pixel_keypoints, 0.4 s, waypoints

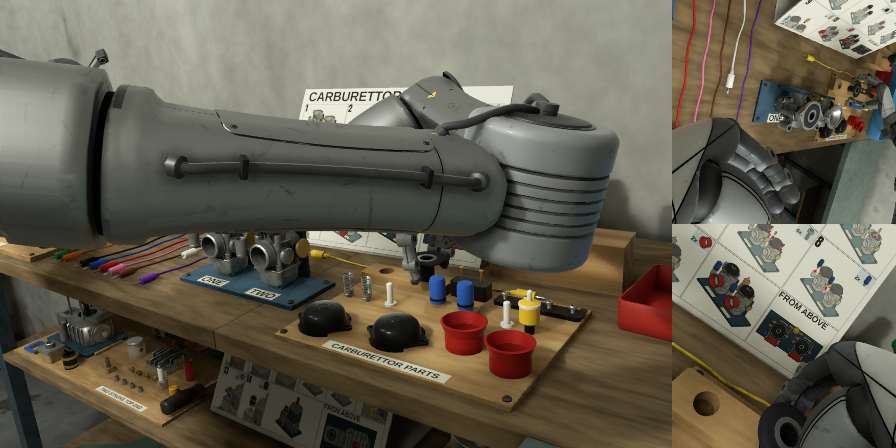R 129 58 918, 9 95 30, 61 -29 74, 53, tips 13 16 134, 26 85 136, 7 85 136, -11 43 71. L -403 -182 1087, 26 9 -96, -54 -81 -22, 22, tips 15 -31 134, 25 -69 136, 6 -70 135, -11 -70 131. Base. Camera 1204, -8 -95 -30

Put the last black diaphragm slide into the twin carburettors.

R585438500578571506599549495t501506501i500491500m500491500r500500500 L268345500253320499271355501t500500501i500500500r500500500 B500500500
